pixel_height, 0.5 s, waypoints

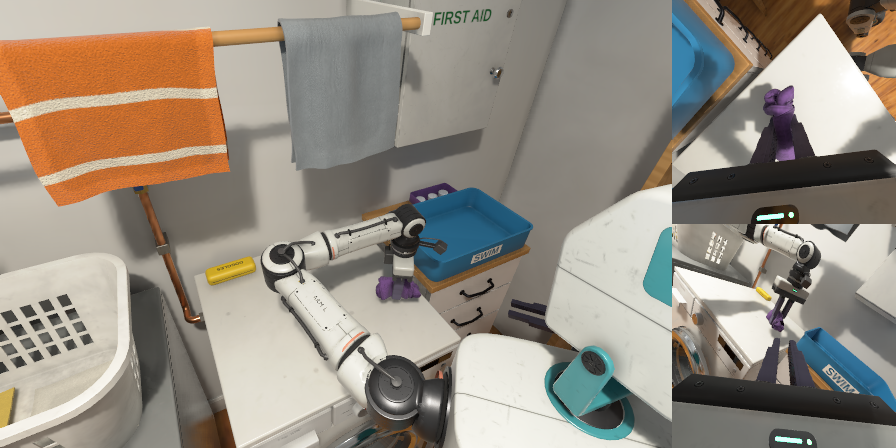R 420 655 540, -81 21 56, 45 -40 80, 16. L 172 742 676, 1 100 9, -11 9 -99, 22. Base. Camera 808, 0 60 80, 100 -1 0

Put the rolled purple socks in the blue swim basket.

R514309153452513532500 L406272116499489491494 B500500500
